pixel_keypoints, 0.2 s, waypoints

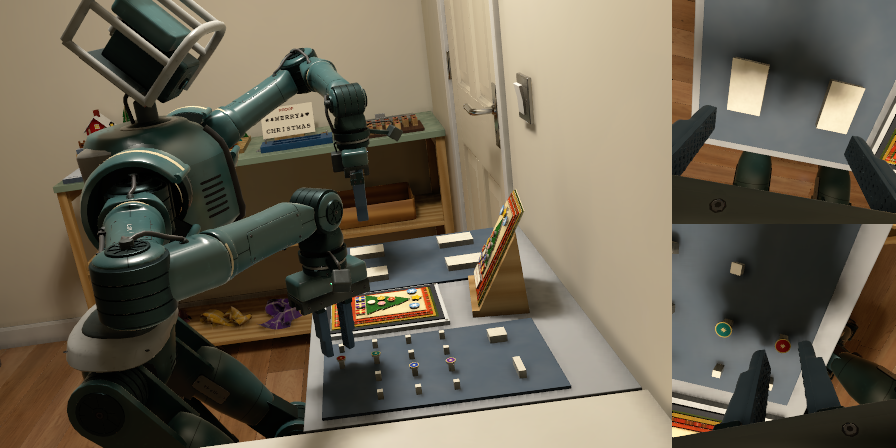R 2 176 1100, 15 94 32, -85 28 -44, 25. L 51 -36 1466, 14 94 30, 0 30 -95, 110. Base. Camera 535, -15 -94 -30

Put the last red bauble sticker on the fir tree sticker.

R489576504514679504488695503 L516383499525487500524458500 B500499500
